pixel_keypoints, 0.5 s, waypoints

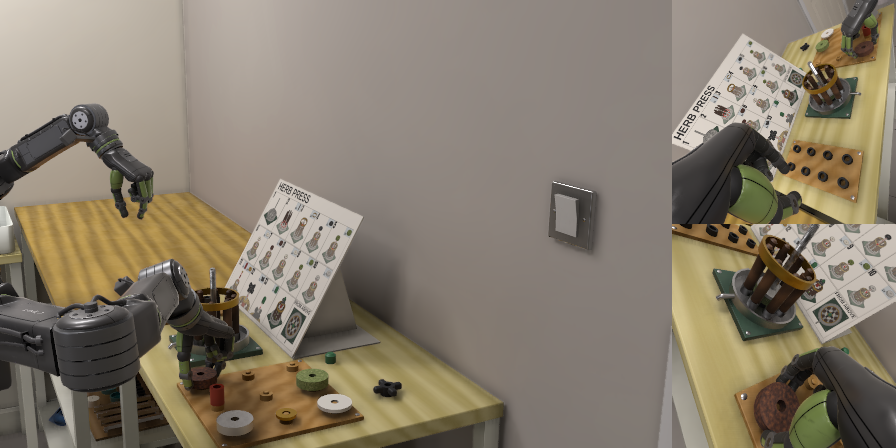R -231 260 1385, -1 97 23, 48 -20 85, 48, tips 15 13 124, 24 78 125, 6 75 125, -10 40 65, -21 39 59. L -439 -25 1733, 0 97 24, -95 -8 31, 12, tips 15 -28 124, 15 -66 126, 7 -43 74, -10 -40 66, -21 -39 60. Base. Camera 614, 0 -97 -24

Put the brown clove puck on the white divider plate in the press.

R365577513357682518377668508t501510499i499494499m500493499r500500494l501501495 L294399499292480499301482500t500500500i500500500m500500500r500500500l500500500 B500500500
